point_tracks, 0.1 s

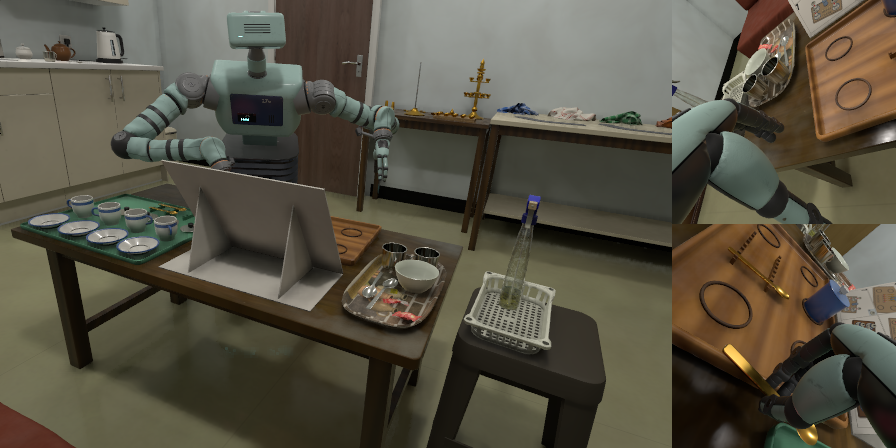R -324 -61 1348, -2 94 33, 80 22 -56, 6, tips 13 27 104, 18 46 105, 3 46 105. L 144 -168 1383, -6 93 36, -11 -37 92, 81, tips 13 11 103, 18 -89 104, 3 -89 105. Base. Camera 497, 6 -93 -36
0: (234.3, 168.4, 1.308)
1: (233.9, 203.7, 1.356)
2: (239.1, 205.2, 1.341)
3: (0.013, 0.027, 0.104)
4: (0.018, 0.046, 0.105)
5: (0.003, 0.046, 0.105)
10: (381.3, 137.5, 1.339)
11: (374.8, 169.6, 1.429)
12: (380.8, 177.2, 1.336)
13: (0.013, 0.011, 0.103)
14: (0.018, -0.089, 0.104)
15: (0.003, -0.089, 0.105)
base: (0.000, 0.000, 0.000)

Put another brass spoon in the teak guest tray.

0: (238.2, 168.7, 1.307)
1: (238.2, 204.1, 1.352)
2: (242.3, 205.3, 1.341)
3: (0.013, 0.031, 0.104)
4: (0.018, 0.044, 0.105)
5: (0.004, 0.046, 0.106)
13: (0.013, 0.010, 0.103)
15: (0.003, -0.090, 0.105)
